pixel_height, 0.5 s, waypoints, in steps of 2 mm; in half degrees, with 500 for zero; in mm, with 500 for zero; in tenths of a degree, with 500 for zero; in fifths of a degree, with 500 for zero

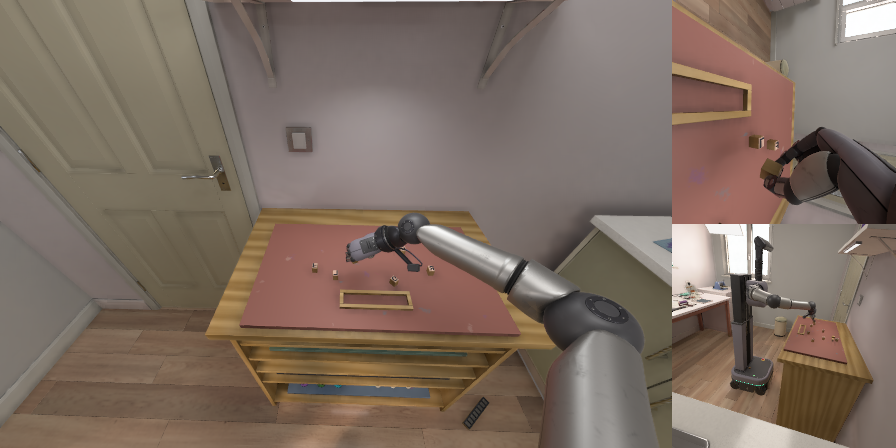R 50 495 443, -19 82 54, -94 0 -34, 5, tips 13 26 104, 13 51 105, 6 37 54, -8 35 49. Base. Head 0 40. Camera 1443, 0 64 76, 100 0 0

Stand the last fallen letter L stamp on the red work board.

R356268451500500500495t501503499i500497500m500500502r500500501 E500500
